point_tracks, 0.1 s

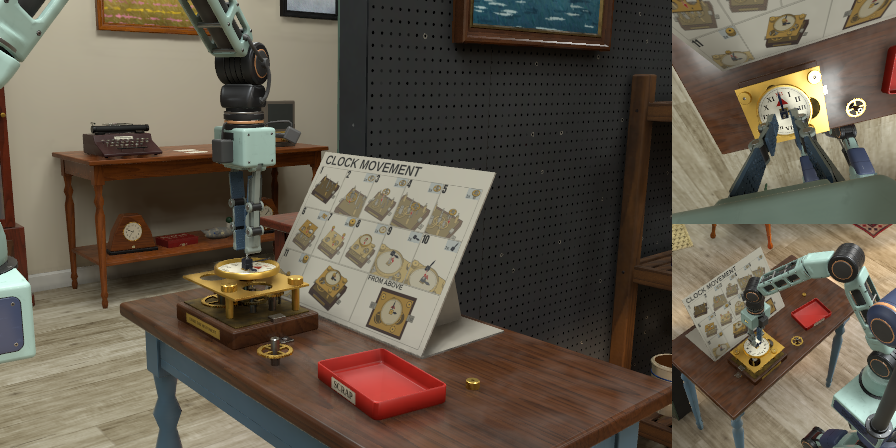R -146 23 1172, 0 98 20, 62 16 -77, 24. Base. Camera 395, 1 -98 -19
0: (244.1, 164.4, 1.148)
1: (238.9, 235.0, 1.189)
2: (252.9, 239.6, 1.155)
base: (0.000, 0.000, 0.000)

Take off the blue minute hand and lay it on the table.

0: (244.1, 167.5, 1.149)
1: (239.0, 237.9, 1.190)
2: (253.0, 242.7, 1.156)
